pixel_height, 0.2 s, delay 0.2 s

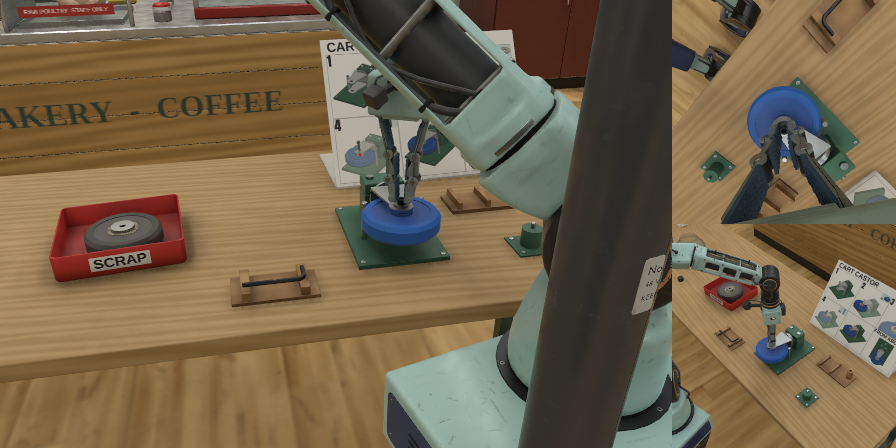R 97 390 845, 1 100 1, -94 1 34, 11. Base. Camera 509, -1 47 88, 100 1 0

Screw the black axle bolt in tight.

R401186121501499500512 B500500500
